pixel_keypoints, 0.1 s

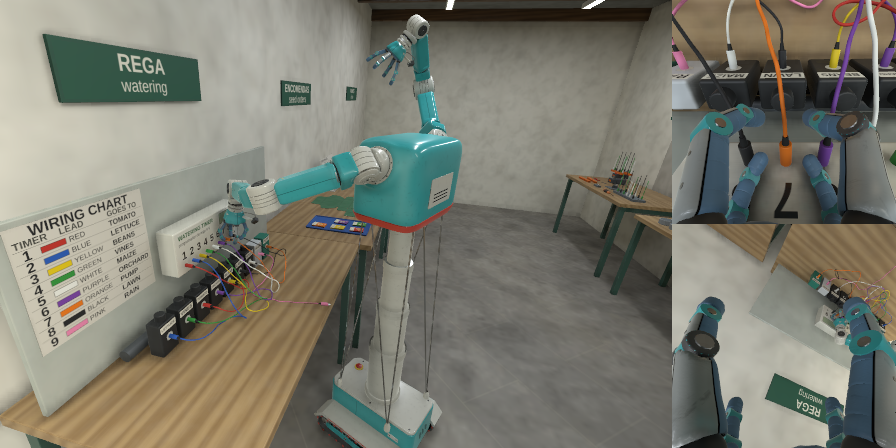R 187 -651 1417, -66 64 40, -39 17 -91, 126, tips 0 -73 123, 72 0 123, 0 72 123, -72 0 123. L -419 55 1356, -21 89 41, 48 46 -75, 49, tips 0 31 124, 32 0 123, 0 -31 123, -36 0 123. Base. Camera 777, 5 -93 -36

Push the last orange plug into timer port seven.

R563235500 L403473489403518493399509487t500501500i500500500m500500500r498500500 B500500500
